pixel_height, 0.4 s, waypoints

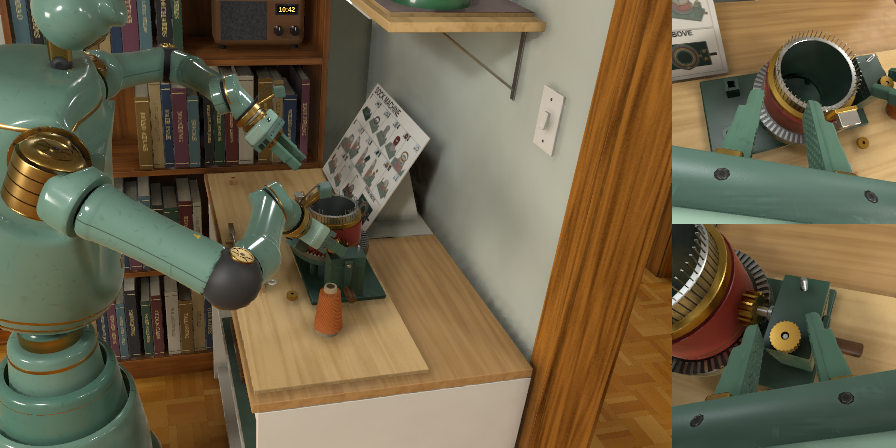R 36 745 1278, 58 66 48, 64 -1 -77, 37. L -51 642 1470, 75 65 -13, -17 0 -98, 35. Base. Camera 882, 3 48 88, 100 -6 0

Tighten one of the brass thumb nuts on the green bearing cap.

R332239152492507513500 L296159240 B500500500
